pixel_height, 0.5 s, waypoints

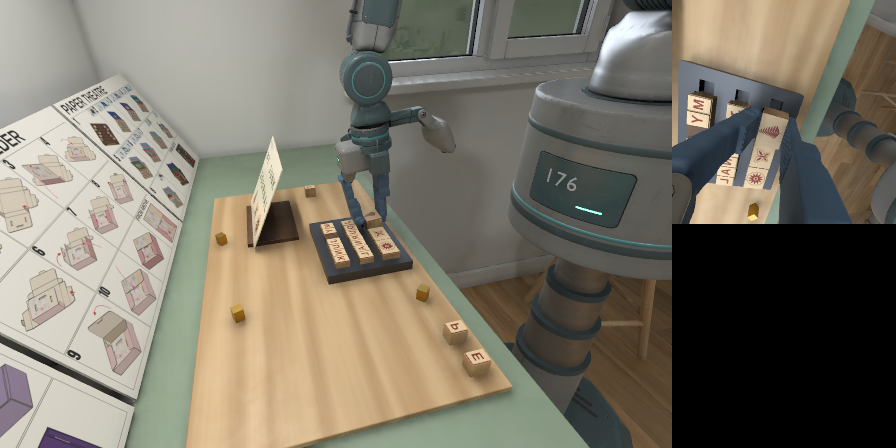R 67 330 594, 10 99 2, 97 -11 24, 29. Base. Camera 381, -2 51 86, 100 4 0

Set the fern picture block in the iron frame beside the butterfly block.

R376217043500500500491 B500500500
